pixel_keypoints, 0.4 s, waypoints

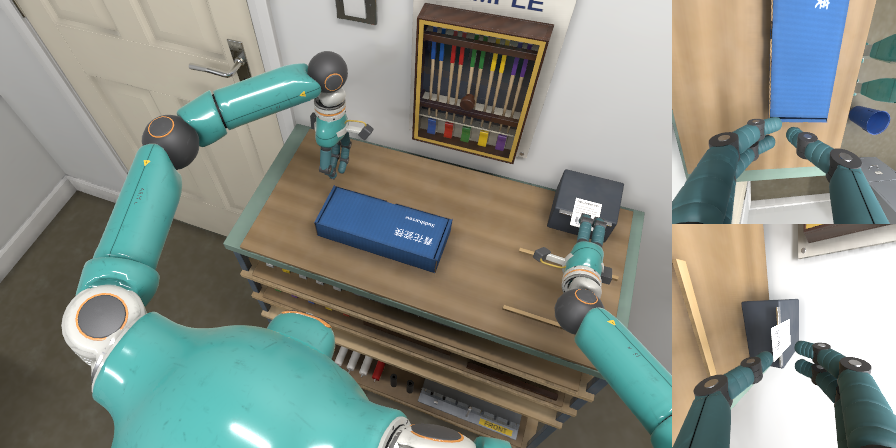R 476 17 1008, 40 -52 76, 6 -81 -59, 23, tips 0 -21 146, 12 20 147, -12 19 147. L -3 -116 1115, 5 66 75, -39 71 -59, 8, tips 0 11 146, 12 -10 147, -12 -17 147. Base. Camera 1855, -9 -55 -83

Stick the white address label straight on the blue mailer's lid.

R736567543739516529745499534t500505500i500496500m500496500 L494349500496422502500413499t500500499i500501500m500507500
